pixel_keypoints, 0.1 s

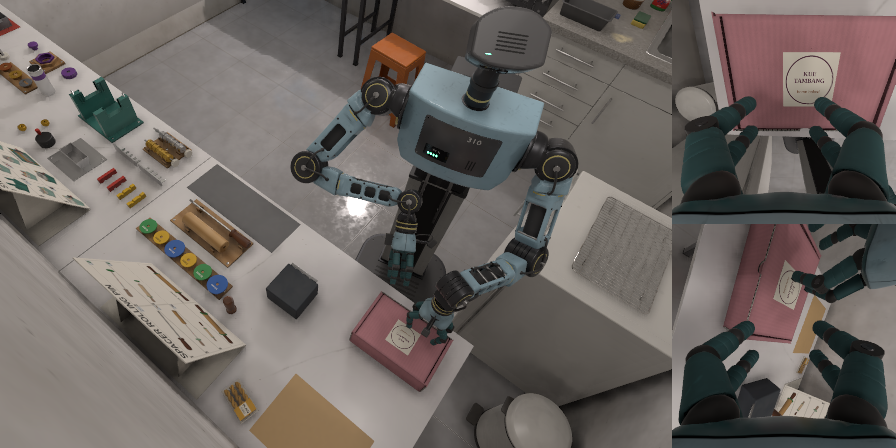R 177 153 1191, -13 98 16, -3 16 -99, 59, tips 19 -38 131, 19 38 131, -19 38 131, -19 -38 131. L 248 290 1160, -15 62 77, -81 -53 26, 60, tips 19 39 131, 19 -37 131, -19 -39 131, -19 38 131. Base. Camera 1253, 7 -54 -84

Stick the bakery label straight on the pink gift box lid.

R567517500559572504562586496t500500500i500500500m500500500r500500500 L633606495599631486628659483t500500500i500498500m500500500r500500500 B500500500
